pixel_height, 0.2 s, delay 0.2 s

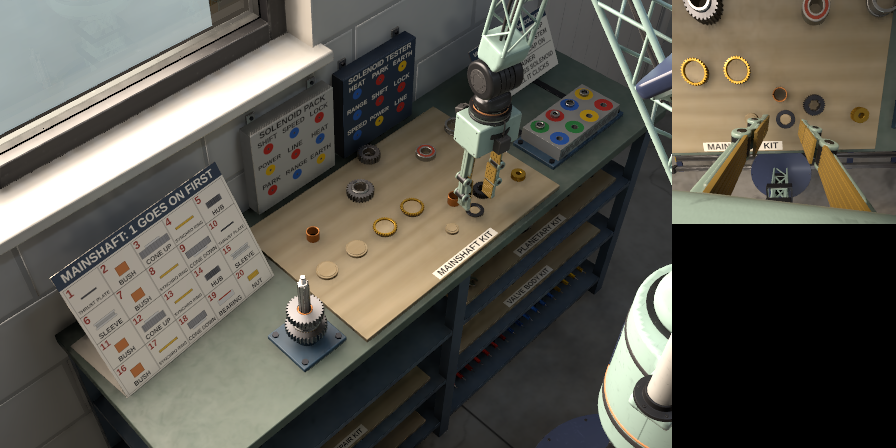R 298 1449 1424, -1 100 -1, 84 2 55, 60. Camera 1531, -1 74 68, 100 2 0

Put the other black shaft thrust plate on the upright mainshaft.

R477194073501500499500
